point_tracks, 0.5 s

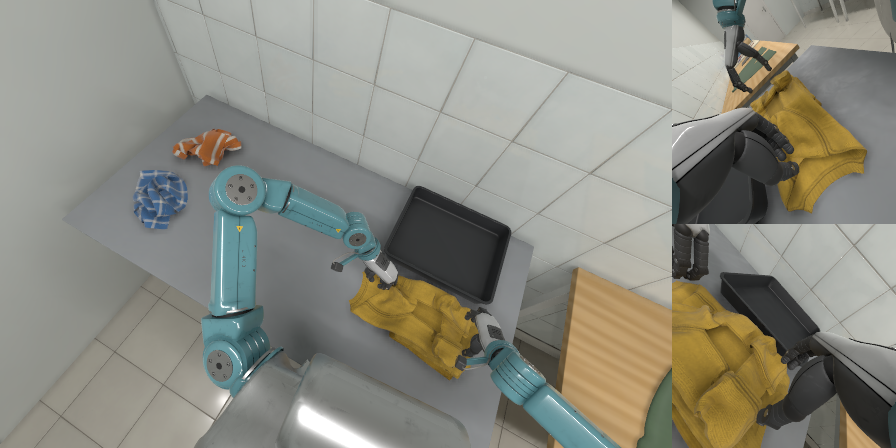R 340 284 785, -7 47 88, 34 -82 47, 75, tips 15 2 125, 21 92 125, 4 92 125. L 116 163 868, -8 47 88, -89 -43 16, 13, tips 15 -33 124, 21 -60 125, 4 -61 126. Base. Camera 1692, 7 -47 -88
0: (492.1, 325.4, 0.679)
1: (464.9, 352.4, 0.763)
2: (469.9, 315.8, 0.807)
3: (0.015, 0.002, 0.125)
4: (0.021, 0.092, 0.125)
5: (0.004, 0.092, 0.125)
10: (385.1, 265.8, 0.763)
11: (370.5, 277.9, 0.871)
12: (381.0, 283.2, 0.866)
13: (0.015, -0.033, 0.124)
14: (0.021, -0.060, 0.125)
15: (0.004, -0.061, 0.126)
base: (0.000, 0.000, 0.000)

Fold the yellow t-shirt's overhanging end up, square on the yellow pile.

0: (487.5, 326.6, 0.698)
1: (458.9, 351.4, 0.783)
2: (469.6, 318.3, 0.825)
10: (378.2, 270.7, 0.798)
11: (365.0, 281.7, 0.906)
12: (375.0, 286.9, 0.901)
13: (0.015, -0.032, 0.124)
14: (0.021, -0.061, 0.125)
